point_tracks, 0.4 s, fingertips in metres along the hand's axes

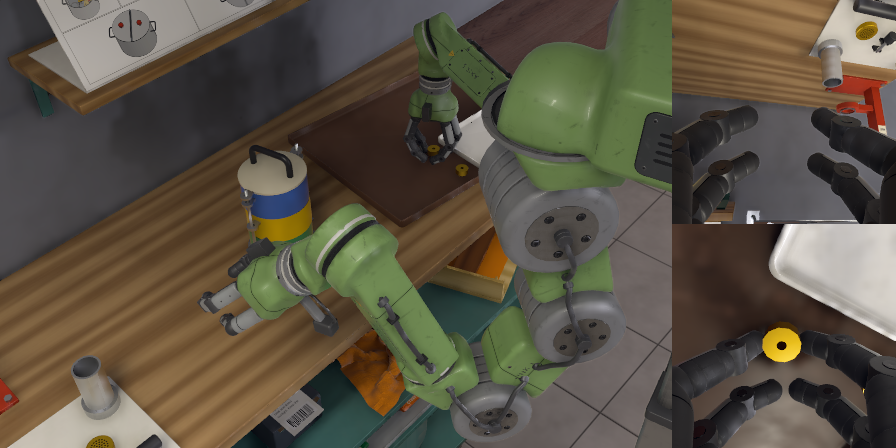R 194 -143 1598, 3 79 61, 92 22 -33, 20, tips 19 -19 146, 18 17 146, -18 11 143, -18 -9 143. L -131 89 991, -58 25 77, -54 59 -60, 35, tips 18 26 147, 18 -26 146, -18 -26 146, -18 26 146. Base. Camera 997, -6 -74 -67
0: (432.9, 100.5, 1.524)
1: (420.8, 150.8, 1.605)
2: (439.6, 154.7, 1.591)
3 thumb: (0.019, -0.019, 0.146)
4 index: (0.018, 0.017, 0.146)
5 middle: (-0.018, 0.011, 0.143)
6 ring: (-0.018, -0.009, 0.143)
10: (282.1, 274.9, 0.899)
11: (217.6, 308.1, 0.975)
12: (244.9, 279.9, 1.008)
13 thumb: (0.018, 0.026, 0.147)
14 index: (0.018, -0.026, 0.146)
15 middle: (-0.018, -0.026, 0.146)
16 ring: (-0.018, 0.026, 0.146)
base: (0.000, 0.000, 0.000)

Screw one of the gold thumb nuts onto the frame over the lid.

0: (421.6, 81.0, 1.471)
1: (413.5, 135.1, 1.548)
2: (426.0, 136.9, 1.541)
3 thumb: (0.019, -0.010, 0.143)
4 index: (0.018, 0.006, 0.141)
5 middle: (-0.018, 0.006, 0.142)
6 ring: (-0.018, -0.005, 0.142)
10: (282.3, 274.8, 0.899)
11: (217.6, 308.1, 0.974)
12: (245.2, 279.7, 1.008)
14 index: (0.018, -0.026, 0.147)
15 middle: (-0.018, -0.026, 0.147)
16 ring: (-0.018, 0.026, 0.147)
